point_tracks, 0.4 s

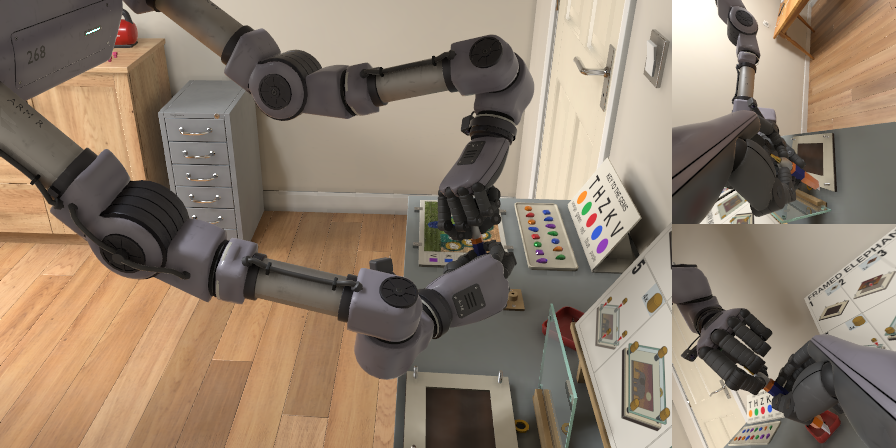R 205 42 979, 29 -30 91, 89 -28 -37, 8, tips 14 34 124, 21 58 124, 5 57 124, -12 43 56, -28 40 51. L 199 20 977, 28 95 17, 81 -32 48, 1, tips 16 -34 108, 22 -57 109, 5 -44 68, -11 -40 61, -27 -38 55. Base. Camera 712, -3 -87 -49
0: (470.9, 284.9, 0.870)
1: (470.5, 255.2, 0.985)
2: (489.9, 250.0, 0.974)
3: (0.014, 0.034, 0.124)
4: (0.021, 0.058, 0.124)
5: (0.005, 0.057, 0.124)
6: (-0.012, 0.043, 0.056)
7: (-0.028, 0.040, 0.051)
10: (455.5, 155.2, 0.957)
11: (482.0, 234.7, 0.982)
12: (471.1, 239.8, 0.972)
13: (0.016, -0.034, 0.108)
14: (0.022, -0.057, 0.109)
15: (0.005, -0.044, 0.068)
16: (-0.011, -0.040, 0.061)
17: (-0.027, -0.038, 0.055)
base: (0.000, 0.000, 0.000)

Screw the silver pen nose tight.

0: (470.8, 284.7, 0.870)
1: (473.0, 254.4, 0.983)
2: (486.6, 250.7, 0.976)
3: (0.018, 0.070, 0.107)
4: (0.020, 0.043, 0.119)
5: (0.005, 0.038, 0.114)
6: (-0.012, 0.042, 0.056)
7: (-0.027, 0.040, 0.051)
10: (454.0, 154.8, 0.957)
11: (481.7, 234.7, 0.978)
12: (468.0, 238.6, 0.978)
13: (0.017, -0.049, 0.100)
14: (0.021, -0.042, 0.100)
15: (0.005, -0.044, 0.064)
16: (-0.011, -0.041, 0.056)
17: (-0.027, -0.039, 0.053)
